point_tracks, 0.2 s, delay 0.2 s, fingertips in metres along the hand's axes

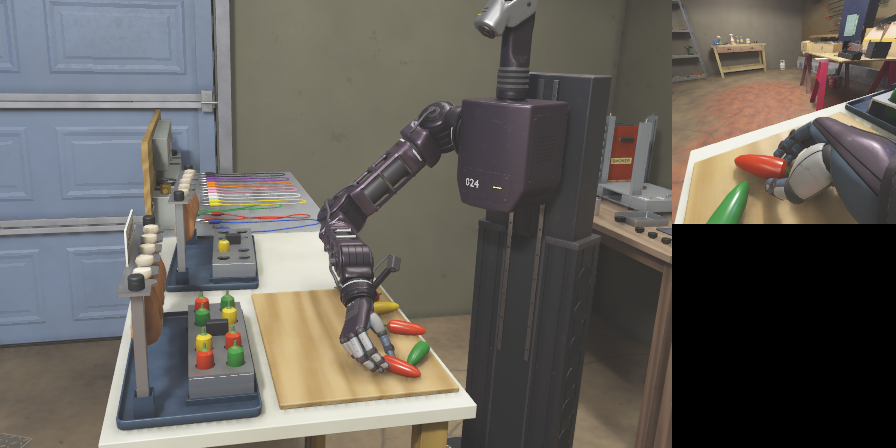R 83 230 1086, 54 83 -14, -54 22 -81, 22, tips 13 20 105, 20 55 105, 5 54 106, -8 33 54, -18 33 49. Base. Camera 535, 2 -96 -27
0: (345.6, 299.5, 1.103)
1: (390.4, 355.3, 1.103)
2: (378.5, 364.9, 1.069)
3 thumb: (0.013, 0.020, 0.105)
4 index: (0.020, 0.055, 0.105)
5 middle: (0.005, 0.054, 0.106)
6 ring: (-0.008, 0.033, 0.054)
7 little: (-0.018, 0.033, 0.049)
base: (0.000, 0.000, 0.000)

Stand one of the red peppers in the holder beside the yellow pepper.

0: (339.0, 270.7, 1.112)
1: (379.4, 328.6, 1.109)
2: (371.9, 334.1, 1.088)
3 thumb: (0.014, 0.028, 0.103)
4 index: (0.019, 0.051, 0.105)
5 middle: (0.005, 0.051, 0.104)
6 ring: (-0.008, 0.033, 0.052)
7 little: (-0.018, 0.033, 0.046)
